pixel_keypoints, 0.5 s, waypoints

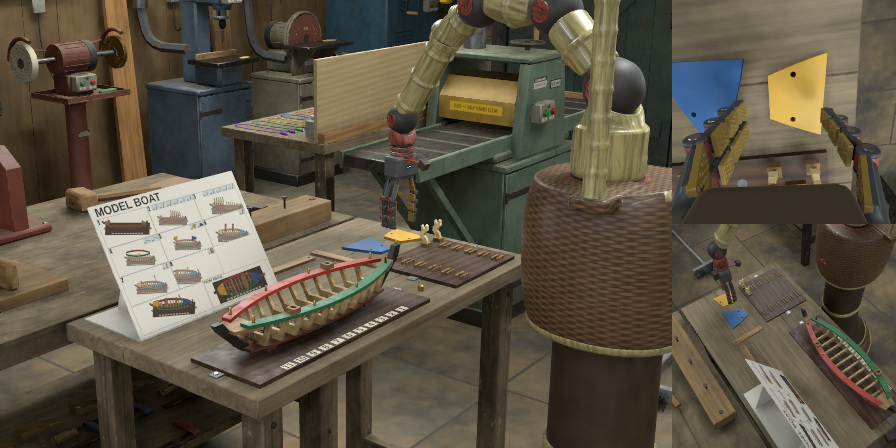R 177 -14 2691, 0 96 28, 69 -21 70, 84. Camera 828, 0 -96 -29

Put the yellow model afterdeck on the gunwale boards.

R566438508553508509578496508
